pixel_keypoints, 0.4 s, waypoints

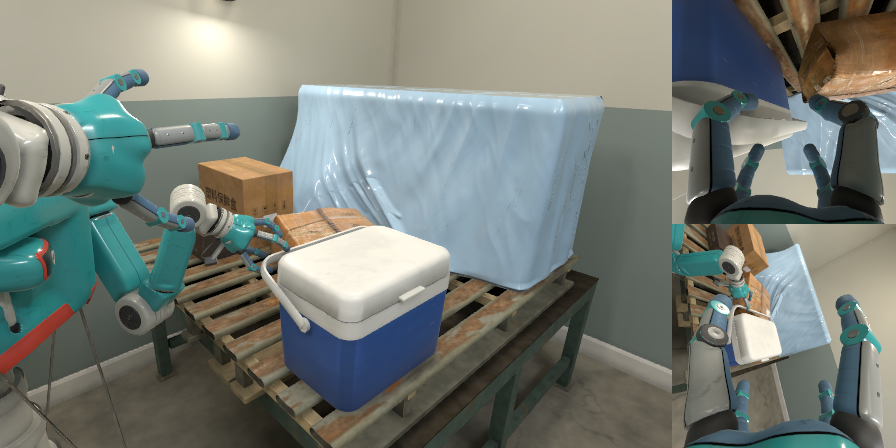R -169 -69 398, 16 -16 97, 95 -24 -19, 126, tips 0 -73 123, 72 0 123, 0 72 123, -72 0 123. L -142 61 926, 69 45 57, -70 22 68, 72, tips 0 42 123, 44 0 123, 0 -42 123, -42 0 123. Camera 748, 2 -94 -35

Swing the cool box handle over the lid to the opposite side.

R226390500 L405466441440503455462512432t500500500i498500501m500499500r499500500
